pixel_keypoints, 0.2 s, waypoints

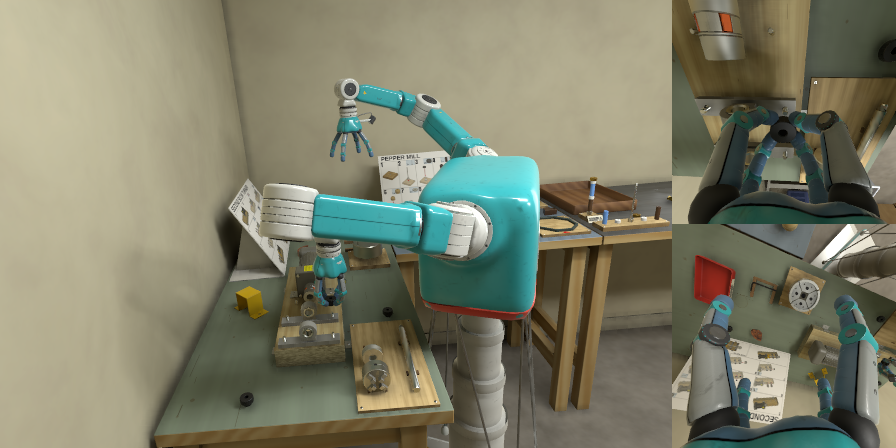R 52 -241 1448, 9 94 33, -40 34 -85, 126, tips 0 -73 123, 72 0 123, 0 72 123, -72 0 123. L -13 190 1064, 4 94 34, 69 -27 67, 21, tips 0 16 122, 18 0 122, 0 -18 122, -17 0 123. Base. Camera 634, -8 -94 -33

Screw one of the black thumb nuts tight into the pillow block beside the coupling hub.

R511341500m500500500r500500500 L493552504499613499491618508t500484492i477501487m500522488r523501486 B500500500
